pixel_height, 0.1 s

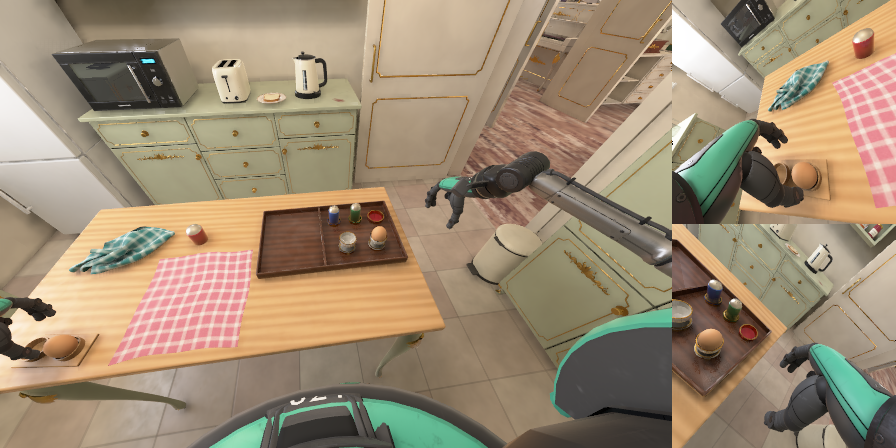R 282 422 429, 0 100 0, -30 0 95, 68, tips 15 5 125, 24 88 125, 6 89 125, -10 40 66, -22 39 60. L -591 475 141, 0 100 0, 50 0 -87, 69, tips 15 -5 125, 24 -89 125, 6 -89 125, -10 -41 66, -22 -39 60. Base. Head -8 46. Camera 564, 0 74 68, 100 0 0

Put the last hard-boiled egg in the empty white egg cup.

R439212142500500500499t500499500i500500500m500500500r500500500l500500499 L039334083500500500501t500500500i500500500m500500500r500500500l500500500
